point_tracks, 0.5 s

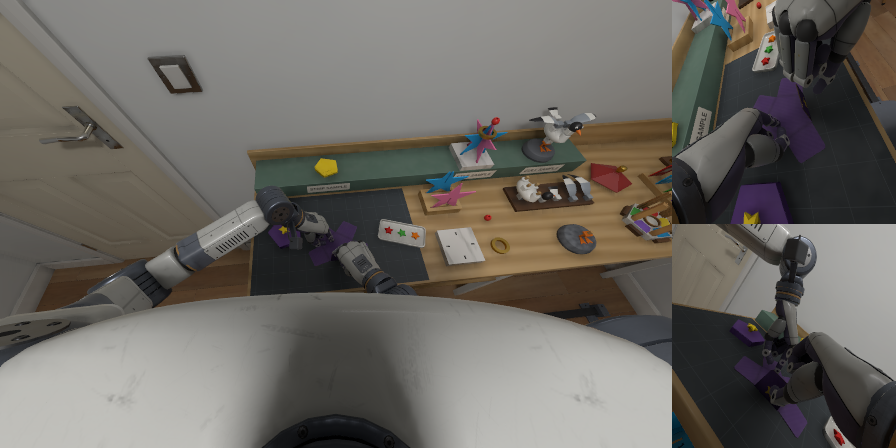R 8 91 638, -30 2 95, -48 -87 -14, 5, tips 15 21 125, 20 42 64, 5 40 64, -10 37 59, -21 38 54. L -67 65 697, -13 63 77, -90 24 -35, 0, tips 26 -73 104, 15 -108 123, 5 -40 64, -10 -38 59, -21 -38 54. Base. Head 0 62. Camera 671, 0 -46 -89
0: (354.1, 260.8, 0.524)
1: (340.0, 258.5, 0.640)
2: (335.9, 251.1, 0.636)
3: (0.015, 0.021, 0.125)
4: (0.020, 0.042, 0.064)
5: (0.005, 0.040, 0.064)
6: (-0.010, 0.037, 0.059)
7: (-0.021, 0.038, 0.054)
10: (316.0, 219.2, 0.605)
11: (310.4, 244.8, 0.694)
12: (316.4, 243.1, 0.701)
13: (0.026, -0.073, 0.104)
14: (0.015, -0.108, 0.123)
15: (0.005, -0.040, 0.064)
16: (-0.010, -0.038, 0.059)
17: (-0.021, -0.038, 0.054)
base: (0.000, 0.000, 0.000)
head: (0.000, 1.090)

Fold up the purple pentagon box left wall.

0: (379.9, 247.0, 0.545)
1: (358.6, 254.8, 0.653)
2: (352.8, 249.2, 0.649)
4: (0.020, 0.041, 0.064)
6: (-0.010, 0.037, 0.060)
7: (-0.021, 0.038, 0.055)
10: (316.6, 219.7, 0.609)
11: (310.3, 245.4, 0.696)
12: (316.3, 243.8, 0.703)
13: (0.027, -0.073, 0.103)
14: (0.016, -0.106, 0.124)
15: (0.006, -0.040, 0.064)
17: (-0.021, -0.037, 0.055)
